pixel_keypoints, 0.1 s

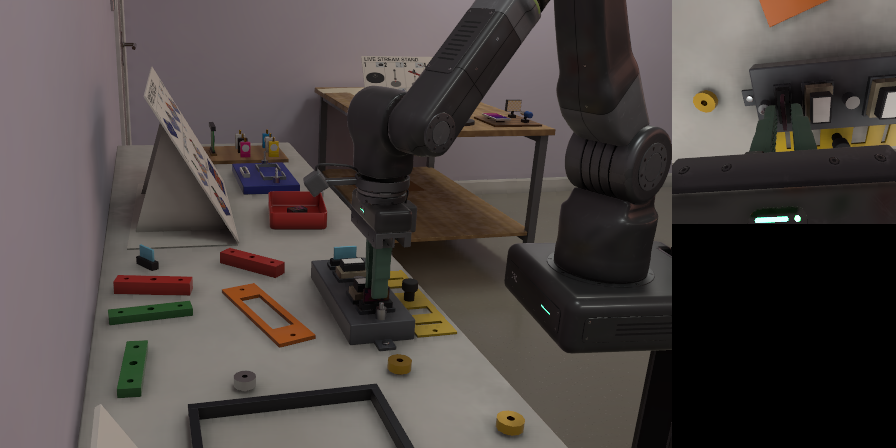R 54 82 942, -3 95 32, -25 -31 91, 15. Base. Camera 443, 4 -95 -32

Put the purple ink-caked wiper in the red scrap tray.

R544468501543603501535588501 B500500500
